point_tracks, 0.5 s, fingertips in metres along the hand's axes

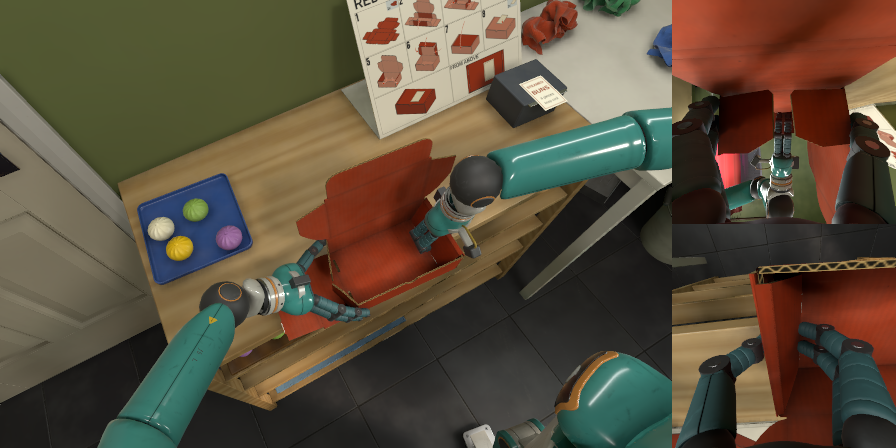R 196 25 783, -1 37 93, -91 38 -17, 26, tips 0 -21 146, 12 23 146, -12 22 147. L 12 99 742, 76 -10 64, -39 -86 33, 126, tips 0 81 143, 12 -76 145, -12 -77 145. Base. Camera 1531, -5 -48 -88
0: (451.7, 212.0, 0.671)
1: (444.3, 231.4, 0.787)
2: (424.0, 240.5, 0.779)
3 thumb: (0.000, -0.021, 0.146)
4 index: (0.012, 0.023, 0.146)
5 middle: (-0.012, 0.022, 0.147)
10: (287.9, 289.1, 0.665)
11: (326.5, 241.8, 0.766)
12: (357.6, 312.4, 0.717)
13 thumb: (0.000, 0.081, 0.143)
14 index: (0.012, -0.076, 0.145)
15 middle: (-0.012, -0.077, 0.145)
base: (0.000, 0.000, 0.000)

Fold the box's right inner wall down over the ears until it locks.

0: (456.6, 209.7, 0.671)
1: (443.1, 232.0, 0.785)
2: (434.3, 236.0, 0.781)
3 thumb: (0.000, 0.008, 0.131)
4 index: (0.012, -0.002, 0.138)
5 middle: (-0.012, -0.003, 0.138)
10: (288.2, 289.0, 0.665)
11: (327.0, 242.3, 0.766)
12: (357.5, 311.7, 0.718)
13 thumb: (0.000, 0.077, 0.145)
14 index: (0.012, -0.074, 0.146)
15 middle: (-0.012, -0.074, 0.146)
